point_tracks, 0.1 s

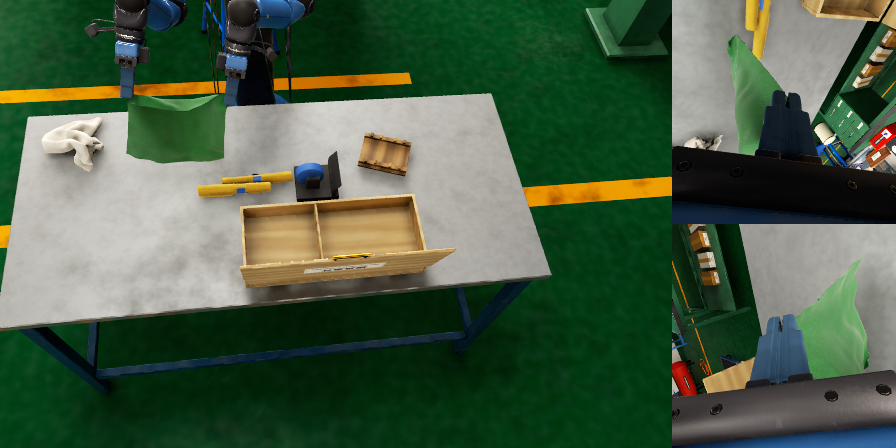R -511 -322 1396, -19 91 38, -18 -41 90, 2. L -276 -324 1484, -24 85 47, 19 51 -84, 2. Base. Camera 2312, 8 -48 -88
0: (128.6, 41.1, 1.351)
1: (125.4, 92.4, 1.386)
2: (126.7, 90.6, 1.406)
10: (236.0, 52.9, 1.427)
11: (229.0, 100.0, 1.474)
12: (228.8, 97.2, 1.493)
base: (0.000, 0.000, 0.000)

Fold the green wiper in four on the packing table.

0: (122.7, 47.0, 1.361)
1: (123.7, 97.8, 1.403)
2: (124.9, 95.9, 1.420)
10: (230.7, 50.3, 1.421)
11: (227.4, 98.2, 1.469)
12: (227.2, 95.8, 1.486)
